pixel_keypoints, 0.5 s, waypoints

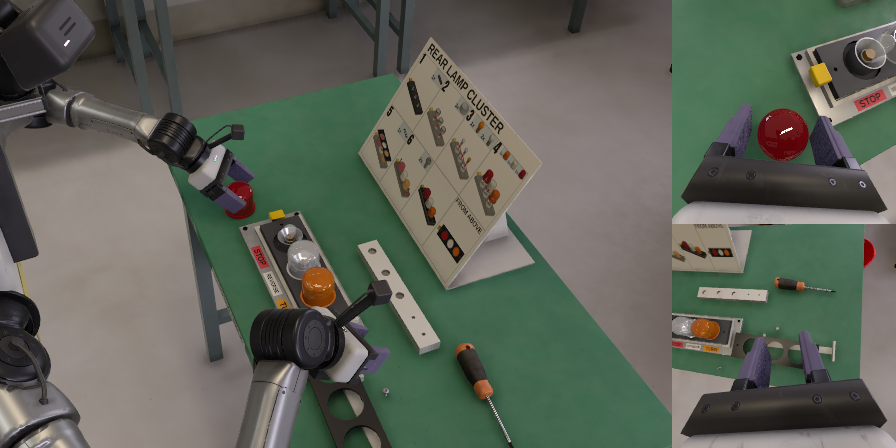R 41 172 1133, 56 20 80, 61 56 -56, 36. L -192 -66 1646, 70 57 43, -14 70 -70, 72. Base. Camera 1979, 1 -71 -70

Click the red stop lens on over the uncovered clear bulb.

R479673500517665500542703500 L358396500401467506407435494 B500501500
